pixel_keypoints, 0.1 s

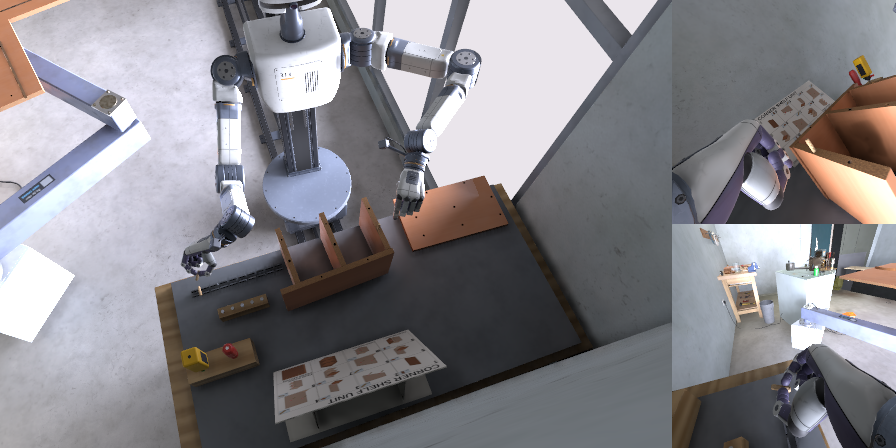R -403 150 1323, -16 89 42, -97 -22 10, 0, tips 18 35 106, 19 53 108, 7 44 68, -10 41 61, -21 40 55. L 175 -25 1320, -19 83 53, 13 -51 85, 0, tips 21 -44 80, 17 -48 125, 6 -44 74, -10 -40 66, -22 -39 60. Base. Camera 1412, 0 -43 -90

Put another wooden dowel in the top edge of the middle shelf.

R358507453362566455352562455t500501499i500498499m500500500r500500500l500499501 L570432500t500500500i500501500m500500500r500500501l500500500 B500500500
